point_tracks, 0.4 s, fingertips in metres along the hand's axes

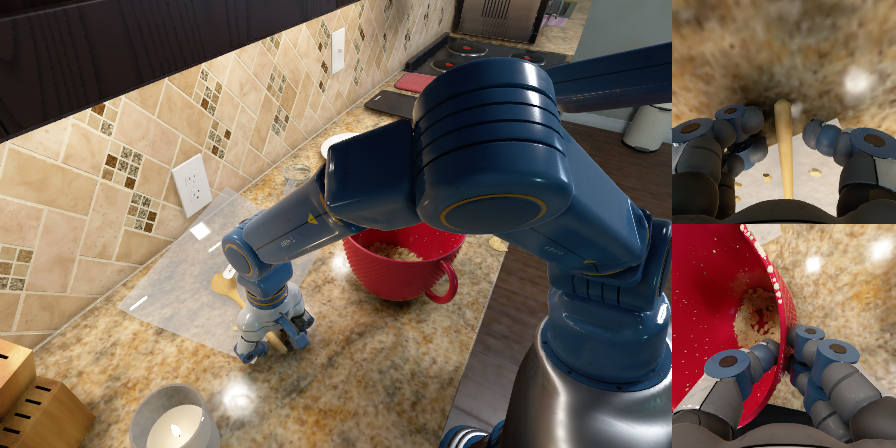R 191 -55 724, -52 69 51, 54 -20 82, 1, tips 0 -13 116, 15 11 120, -15 11 120. L -100 189 633, -1 75 66, -74 44 -51, 29, tips 0 27 107, 15 -25 109, -15 -25 109. Camera 1491, 1 -75 -66
0: (481.0, 143.6, 0.663)
1: (434.0, 194.7, 0.716)
2: (437.7, 193.1, 0.733)
3 thumb: (0.000, -0.013, 0.116)
4 index: (0.015, 0.011, 0.120)
5 middle: (-0.015, 0.011, 0.120)
10: (266.6, 291.5, 0.554)
11: (262.0, 346.6, 0.621)
12: (286.4, 328.9, 0.646)
13 thumb: (0.000, 0.027, 0.107)
14 index: (0.015, -0.025, 0.109)
15 middle: (-0.015, -0.025, 0.109)

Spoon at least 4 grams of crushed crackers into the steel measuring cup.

0: (481.2, 143.6, 0.664)
1: (434.3, 194.6, 0.716)
2: (437.7, 193.1, 0.733)
3 thumb: (0.000, -0.007, 0.113)
4 index: (0.016, 0.007, 0.118)
5 middle: (-0.014, 0.009, 0.119)
10: (266.4, 292.1, 0.556)
11: (264.0, 345.3, 0.625)
12: (284.1, 330.8, 0.645)
13 thumb: (0.000, 0.022, 0.106)
14 index: (0.015, -0.021, 0.108)
15 middle: (-0.015, -0.021, 0.108)
